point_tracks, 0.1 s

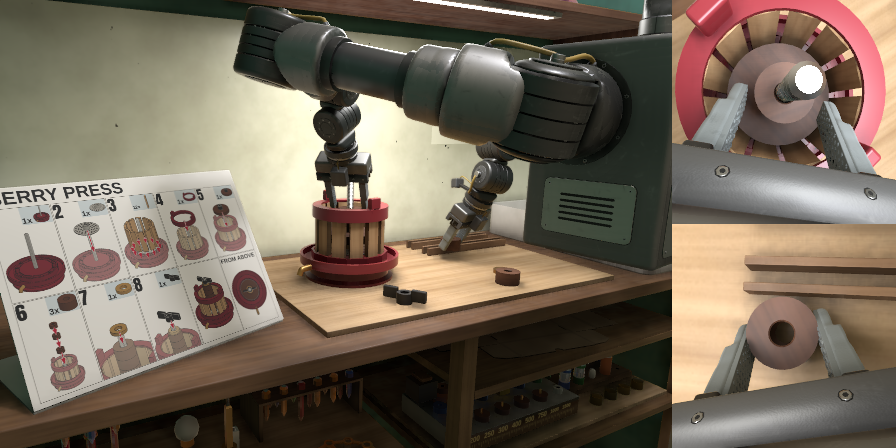R 297 50 1363, -35 77 53, 73 -13 67, 49. L 28 -47 1164, 12 76 64, 96 8 -28, 61. Base. Camera 1169, 2 -98 -20
0: (472.8, 205.6, 1.300)
1: (442.0, 244.2, 1.340)
2: (457.6, 240.2, 1.387)
10: (341.4, 156.2, 1.087)
11: (365.5, 203.0, 1.152)
12: (330.3, 200.6, 1.175)
base: (0.000, 0.000, 0.000)

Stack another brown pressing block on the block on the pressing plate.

0: (462.5, 191.5, 1.274)
1: (432.7, 231.0, 1.318)
2: (446.8, 227.8, 1.358)
10: (334.3, 140.8, 1.055)
11: (361.6, 191.7, 1.114)
12: (320.3, 189.2, 1.140)
